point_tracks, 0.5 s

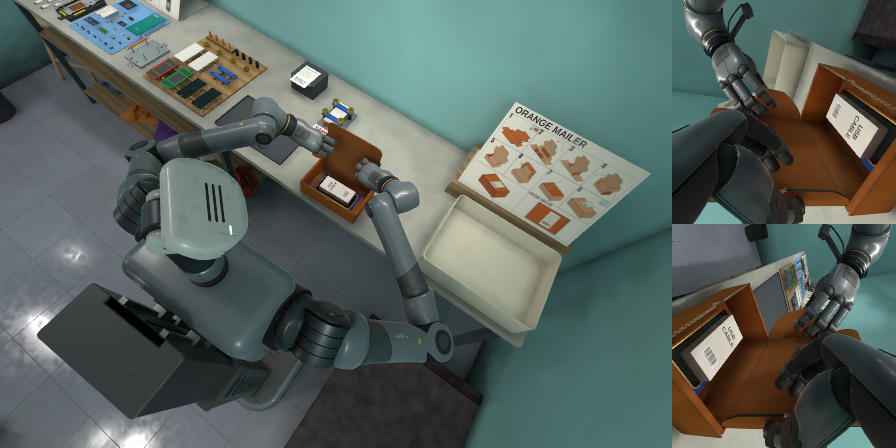R 113 -145 990, 20 -17 97, -82 -57 7, 36, tips 17 22 122, 26 73 124, 6 76 124, -15 74 121. L -50 -251 1023, 37 -5 93, -81 -50 30, 36, tips 17 -22 123, 26 -72 124, 6 -76 124, -15 -75 121. Base. Camera 1775, 10 -44 -89
0: (366.8, 178.7, 0.875)
1: (377.7, 182.5, 0.989)
2: (363.3, 172.7, 0.992)
3: (0.017, 0.022, 0.122)
4: (0.026, 0.073, 0.124)
5: (0.006, 0.076, 0.124)
6: (-0.015, 0.074, 0.121)
10: (303.1, 139.4, 0.911)
11: (313.3, 143.2, 1.031)
12: (326.8, 150.5, 1.015)
13: (0.017, -0.022, 0.123)
14: (0.026, -0.072, 0.124)
15: (0.006, -0.076, 0.124)
16: (-0.015, -0.075, 0.121)
base: (0.000, 0.000, 0.000)

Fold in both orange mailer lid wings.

0: (363.0, 181.6, 0.878)
1: (374.5, 183.1, 0.990)
2: (361.8, 174.1, 0.993)
3: (0.018, 0.027, 0.122)
4: (0.026, 0.072, 0.124)
5: (0.006, 0.075, 0.124)
6: (-0.014, 0.073, 0.121)
10: (302.3, 143.8, 0.912)
11: (316.4, 147.2, 1.026)
12: (323.5, 150.8, 1.018)
13: (0.018, -0.031, 0.122)
14: (0.026, -0.066, 0.124)
15: (0.006, -0.070, 0.124)
16: (-0.015, -0.068, 0.121)
